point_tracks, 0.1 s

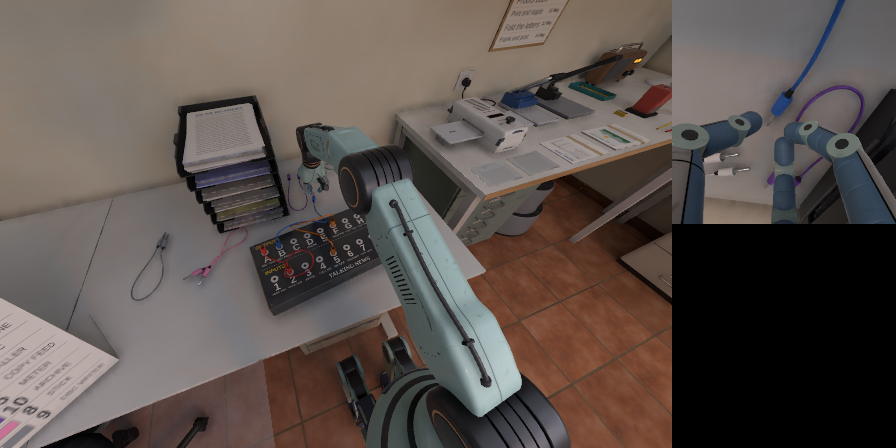R -95 -134 873, -9 46 88, -99 1 -11, 16, tips 0 -30 147, 8 4 147, -7 5 147. Base. Camera 1394, 0 -62 -79
0: (310.6, 167.6, 0.767)
1: (315.3, 188.5, 0.875)
2: (306.0, 188.5, 0.871)
3: (0.000, -0.030, 0.147)
4: (0.008, 0.004, 0.147)
5: (-0.007, 0.005, 0.147)
base: (0.000, 0.000, 0.000)

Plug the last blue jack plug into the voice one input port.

0: (309.7, 174.4, 0.798)
1: (314.3, 195.4, 0.902)
2: (305.4, 195.4, 0.898)
3: (0.000, -0.031, 0.147)
4: (0.007, 0.004, 0.147)
5: (-0.007, 0.004, 0.147)
